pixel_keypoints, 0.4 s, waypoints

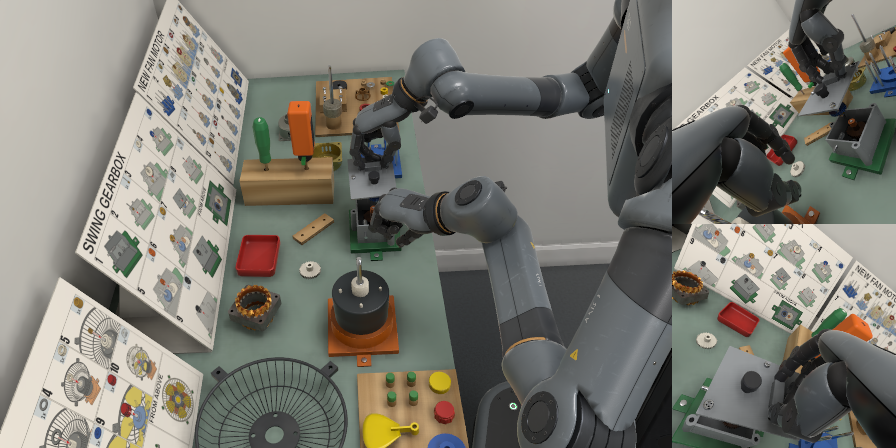R 73 -118 1221, 5 75 66, -98 -9 18, 11, tips 16 30 123, 26 71 126, 6 44 120, -14 43 57. L 96 16 1101, -19 56 81, 79 58 -22, 9, tips 17 -29 124, 25 -64 125, 6 -44 75, -13 -41 67. Base. Camera 933, -6 -71 -70

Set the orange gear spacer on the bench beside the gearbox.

R540294521547377521537377517t505523492i498477493m500499499r500500500 L574448503563520502548503503t500500500i500500500m500500499r500500500 B500500500
